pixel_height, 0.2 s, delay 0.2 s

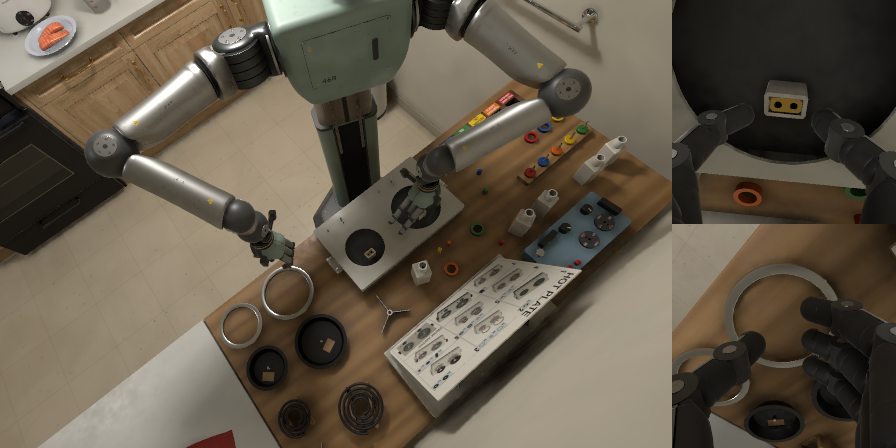R -307 1040 355, 0 100 0, 100 0 -4, 24, tips 0 -22 145, 23 20 146, 0 20 146, -23 20 146. L 119 1122 523, -4 100 -4, 79 6 61, 39, tips 0 28 145, 23 -104 128, 0 -28 147, -23 -104 128. Base. Camera 1204, -12 91 40, 99 13 0

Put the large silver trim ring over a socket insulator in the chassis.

R301282090501507502501t500499499i500500500m500500500r500500500 L451198130503481498499t500500500i500499499m500500500r500499499 B500500500
